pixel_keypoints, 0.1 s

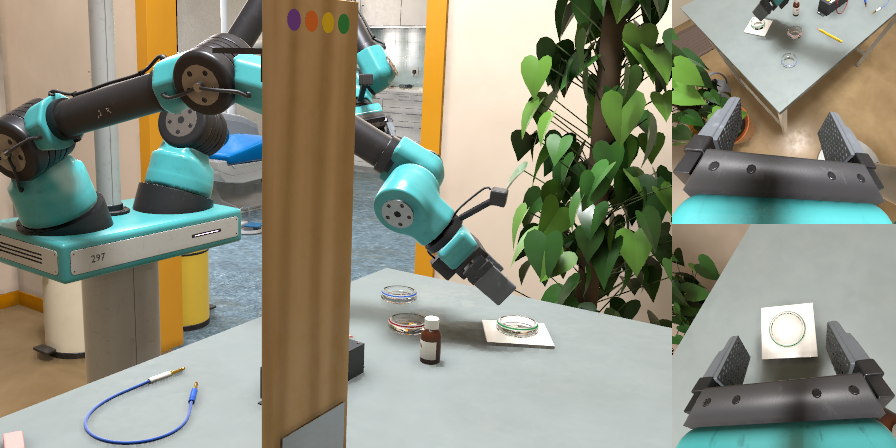R 246 88 1163, 74 66 11, -4 21 -98, 94. L 68 -165 1577, 18 71 -69, -98 18 -7, 94. Camera 420, 2 -98 -22

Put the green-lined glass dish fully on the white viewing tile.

R587485496638548497649578496 L520329500
